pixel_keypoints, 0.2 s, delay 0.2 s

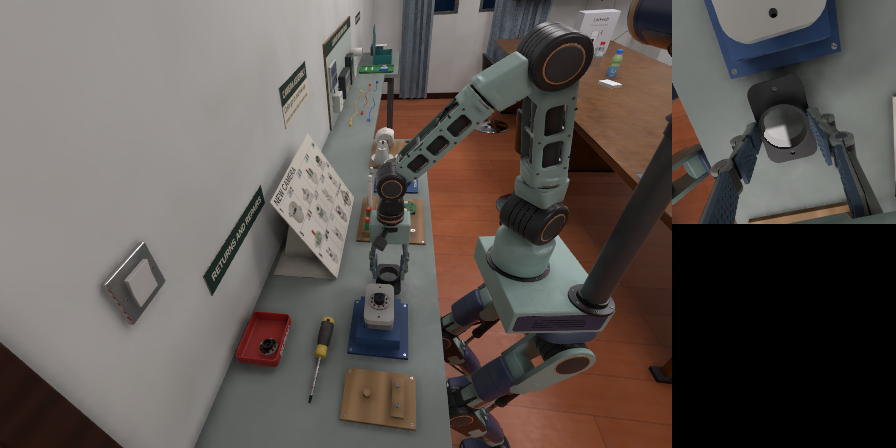R 141 127 920, 7 79 61, -99 -2 15, 57. Base. Camera 731, -7 -79 -61

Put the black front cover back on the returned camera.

R550489401564548409536546409 B500500500
